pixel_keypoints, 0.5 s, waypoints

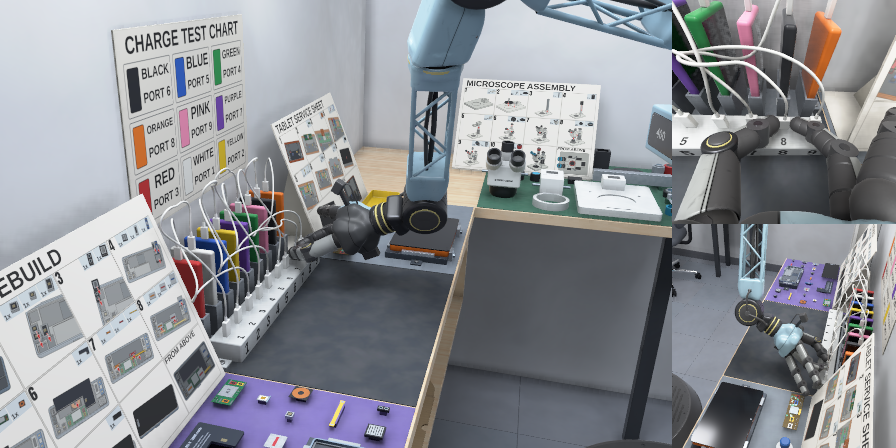R -70 48 1304, -84 30 45, 34 -37 87, 13, tips 0 -18 174, 30 126 155, 0 18 177, -30 126 155. Base. Camera 574, 1 -93 -36

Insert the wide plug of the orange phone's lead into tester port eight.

R542507486486539484493527489t500498502i500500500m500500502r500500500 B500500500
